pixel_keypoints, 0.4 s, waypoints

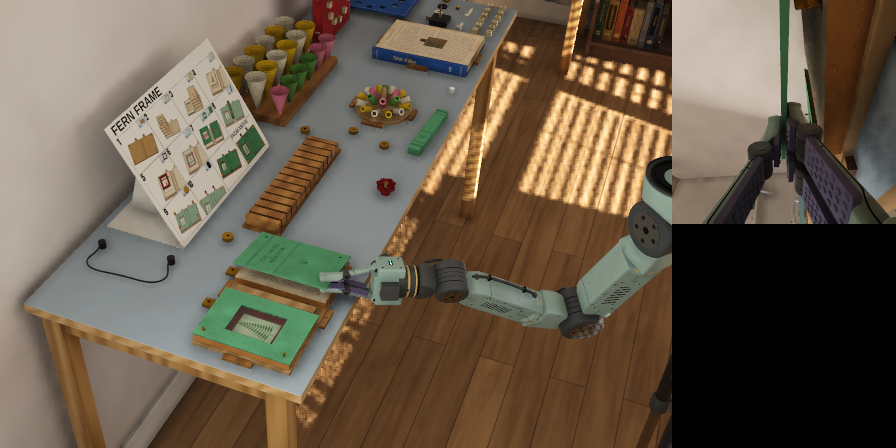R -16 110 1704, -99 -1 -13, -8 87 50, 2. Base. Camera 1220, 1 -77 -63

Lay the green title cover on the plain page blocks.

R551586502491580503490592501 B500500500
